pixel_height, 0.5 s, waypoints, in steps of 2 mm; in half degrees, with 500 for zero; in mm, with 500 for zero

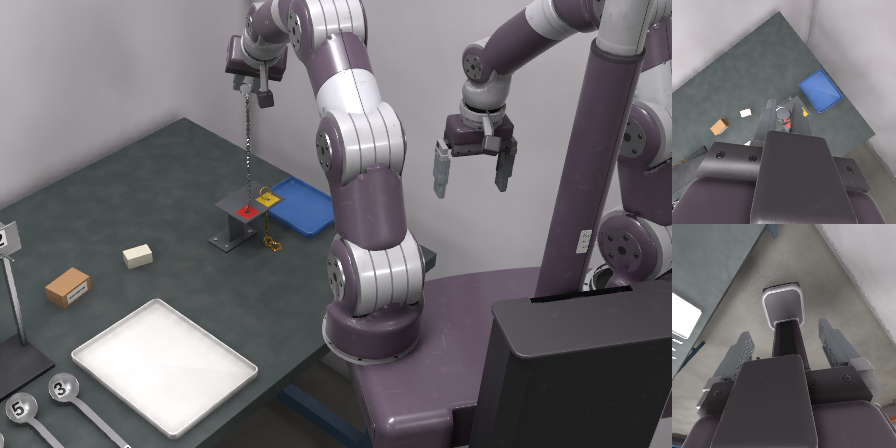R 251 870 1229, 0 100 0, 97 0 22, 94. L -124 823 1452, -22 79 57, 97 20 9, 23. Camera 2065, 2 61 79, 100 -4 0

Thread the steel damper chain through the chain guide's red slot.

R470183597500500500500 L246083619500500500477
